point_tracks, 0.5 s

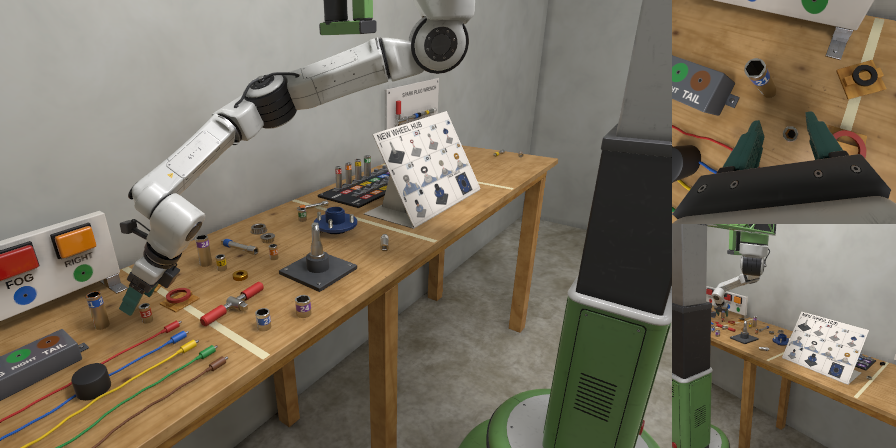R -414 155 965, -54 72 43, 19 -40 90, 60. Base. Camera 567, -5 -92 -40
0: (157.9, 257.4, 0.913)
1: (125.4, 307.9, 0.929)
2: (147.3, 287.3, 1.001)
base: (0.000, 0.000, 0.000)

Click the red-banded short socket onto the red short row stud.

0: (155.9, 273.2, 0.920)
1: (130.4, 314.2, 0.964)
2: (150.7, 300.6, 1.010)
